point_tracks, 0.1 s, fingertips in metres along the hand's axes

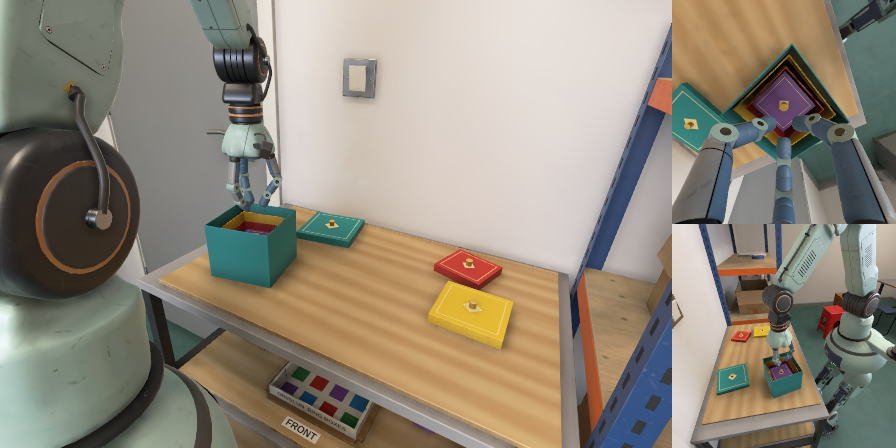R -164 -48 698, -2 92 39, -100 -1 -3, 22, tips 0 -19 147, 17 10 147, -16 9 146. Base. Camera 417, 3 -90 -43
0: (247.1, 136.9, 0.651)
1: (262.8, 198.8, 0.699)
2: (241.2, 198.6, 0.697)
3 thumb: (0.000, -0.019, 0.147)
4 index: (0.017, 0.010, 0.147)
5 middle: (-0.016, 0.009, 0.146)
base: (0.000, 0.000, 0.000)

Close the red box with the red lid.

0: (250.1, 137.0, 0.651)
1: (265.6, 198.9, 0.698)
2: (244.0, 198.7, 0.697)
4 index: (0.017, 0.009, 0.146)
